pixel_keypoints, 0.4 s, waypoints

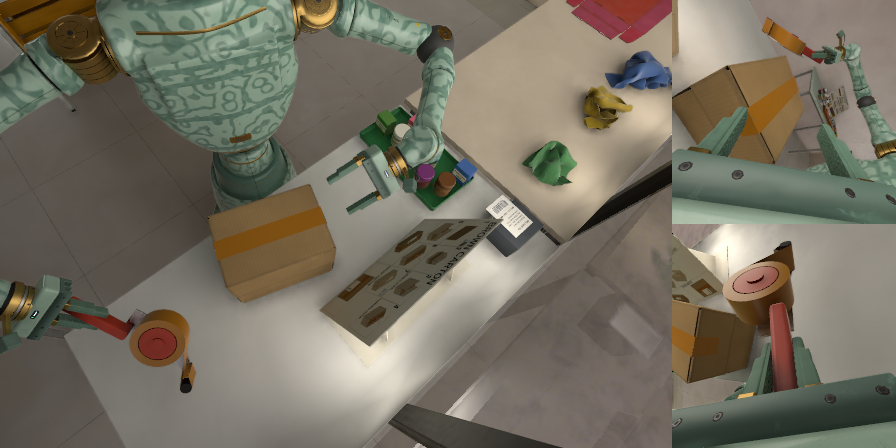R -486 191 740, 59 39 71, -61 79 8, 22. L 15 -67 827, -85 52 10, -48 -68 -56, 84. Base. Camera 1765, 5 -39 -92

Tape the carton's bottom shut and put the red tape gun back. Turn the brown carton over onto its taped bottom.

R211632582273664548267675540 L556406475500431481519465499
